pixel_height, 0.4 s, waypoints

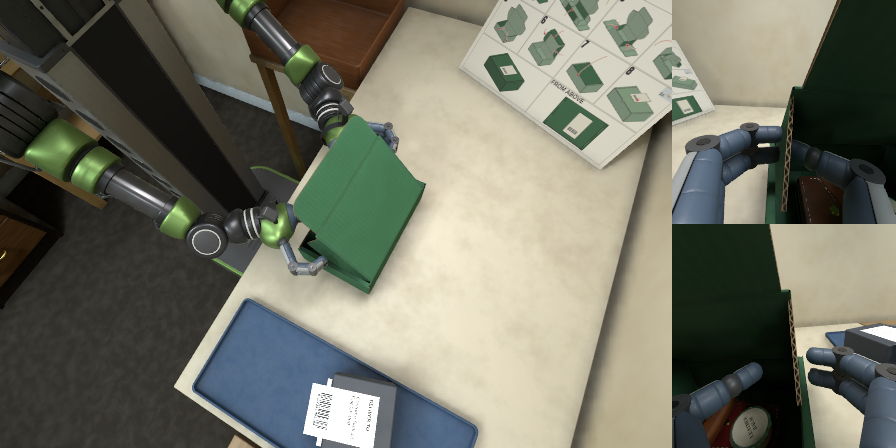R -54 586 182, 90 5 -43, -43 0 -90, 42, tips 0 -30 129, 12 29 131, -12 30 130. L 61 575 359, 82 5 -58, -58 0 -82, 0, tips 0 7 126, 12 -9 129, -12 -10 130. Base. Camera 706, -8 93 37, 100 9 0

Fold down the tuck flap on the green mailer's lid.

R317243122504500508501t500500500i500499500m500500500 L391160130500500500501t500496497i500506498m500509495 B500500500
